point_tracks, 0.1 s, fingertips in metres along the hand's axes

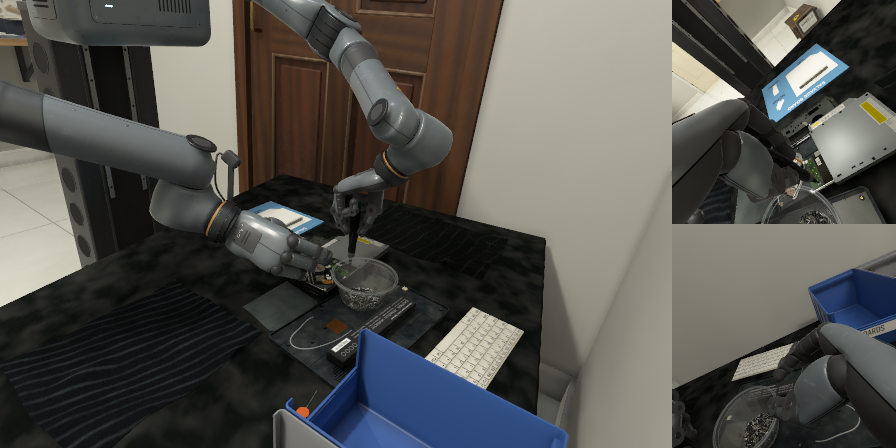R -32 46 647, 69 28 67, 55 39 -73, 8, tips 17 29 123, 25 64 125, 6 44 75, -13 40 67. L 37 6 775, -10 90 42, 84 30 -44, 8, tips 16 -34 123, 25 -58 124, 6 -58 124, -14 -43 56. Base. Camera 960, 7 -90 -44
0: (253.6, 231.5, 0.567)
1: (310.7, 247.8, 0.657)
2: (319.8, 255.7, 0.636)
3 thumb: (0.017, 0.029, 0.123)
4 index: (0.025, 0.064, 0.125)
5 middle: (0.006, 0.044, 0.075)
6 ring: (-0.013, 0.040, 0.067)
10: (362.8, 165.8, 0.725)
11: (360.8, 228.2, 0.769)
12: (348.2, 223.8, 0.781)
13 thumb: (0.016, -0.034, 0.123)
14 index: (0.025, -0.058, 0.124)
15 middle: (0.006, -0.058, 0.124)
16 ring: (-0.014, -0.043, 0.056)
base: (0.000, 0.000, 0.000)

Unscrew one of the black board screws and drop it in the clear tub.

0: (253.8, 231.4, 0.567)
1: (310.9, 247.8, 0.657)
2: (320.0, 255.7, 0.637)
5 middle: (0.006, 0.044, 0.074)
6 ring: (-0.013, 0.040, 0.066)
10: (362.2, 166.5, 0.725)
11: (358.6, 228.2, 0.771)
12: (349.8, 224.9, 0.780)
13 thumb: (0.022, -0.071, 0.105)
14 index: (0.022, -0.038, 0.114)
15 middle: (0.006, -0.040, 0.113)
16 ring: (-0.013, -0.042, 0.057)
